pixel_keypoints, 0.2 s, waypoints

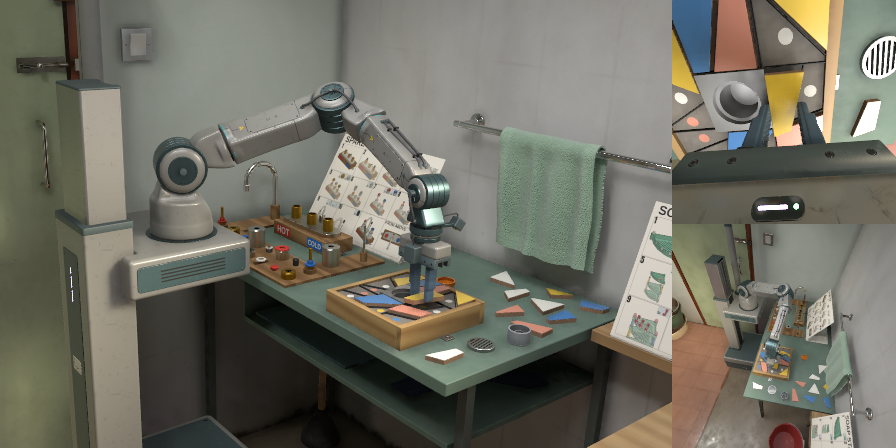R 183 147 1708, -3 96 29, 61 25 -75, 31. Base. Camera 717, 3 -96 -29

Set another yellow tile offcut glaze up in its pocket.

R588525501577599500591610503 B500500500
